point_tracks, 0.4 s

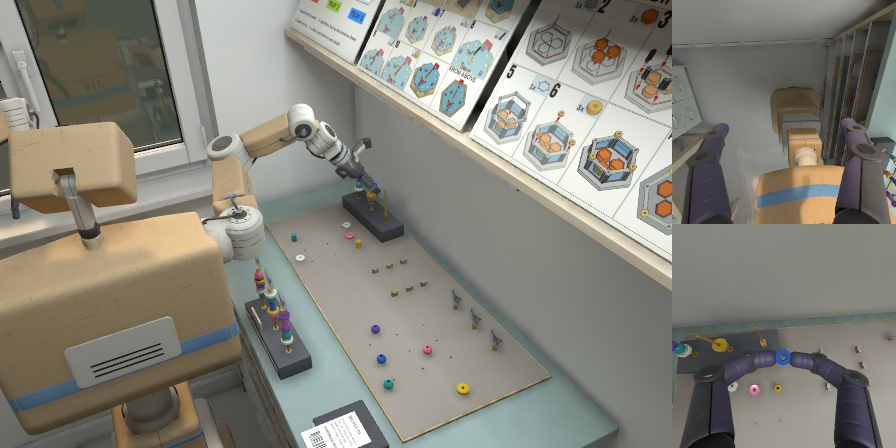R 113 -101 1569, 65 51 56, 29 52 -80, 11, tips 0 -15 130, 0 13 130. L -698 -44 1353, 5 83 55, 91 -27 32, 126, tips 0 75 146, 0 -74 147. Base. Camera 1001, -5 -83 -56
0: (348.0, 163.0, 1.501)
1: (373.3, 184.6, 1.582)
2: (377.2, 189.8, 1.557)
3: (0.000, -0.015, 0.130)
4: (0.000, 0.013, 0.130)
10: (30.5, 160.8, 1.287)
11: (79.5, 197.3, 1.377)
12: (14.9, 212.8, 1.329)
13: (0.000, 0.075, 0.146)
14: (0.000, -0.074, 0.147)
base: (0.000, 0.000, 0.000)

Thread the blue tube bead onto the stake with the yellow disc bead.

0: (333.1, 153.3, 1.564)
1: (356.4, 173.5, 1.650)
2: (359.6, 176.3, 1.635)
3: (0.000, -0.011, 0.128)
4: (0.000, 0.008, 0.128)
10: (30.4, 160.9, 1.287)
11: (79.5, 197.3, 1.377)
12: (14.9, 212.9, 1.330)
